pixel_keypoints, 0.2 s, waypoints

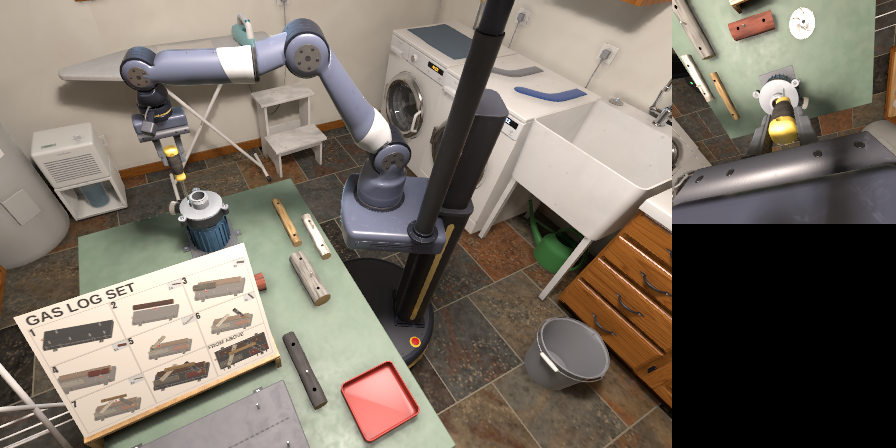R -407 -165 895, -4 68 73, -89 30 -33, 31. Base. Camera 1724, 5 -68 -74

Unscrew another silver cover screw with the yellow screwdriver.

R318337501342402492325401510 B500500500
